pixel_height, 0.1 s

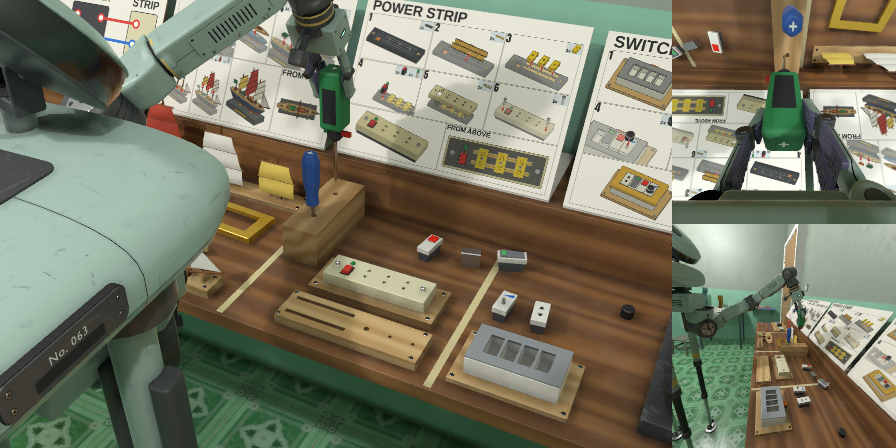R -8 498 1190, 19 91 36, -89 0 47, 41. Base. Camera 795, -1 55 84, 100 1 0

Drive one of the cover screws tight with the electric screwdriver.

R334074329500500500490 B500500500
